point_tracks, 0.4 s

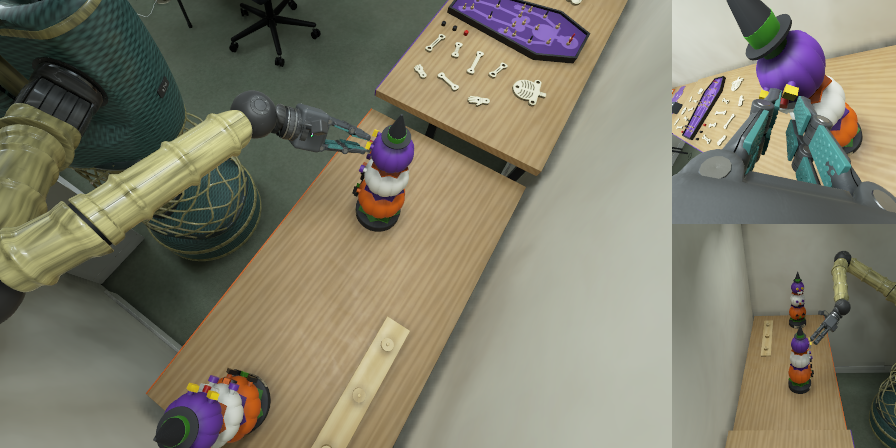R 46 -187 746, 87 9 48, -31 85 42, 18. Base. Camera 947, -1 -38 -92
0: (306.2, 127.1, 0.688)
1: (358.4, 130.9, 0.738)
2: (352.6, 147.4, 0.754)
base: (0.000, 0.000, 0.000)

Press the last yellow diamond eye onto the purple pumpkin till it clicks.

0: (287.5, 108.9, 0.706)
1: (339.6, 113.9, 0.756)
2: (334.3, 130.3, 0.772)
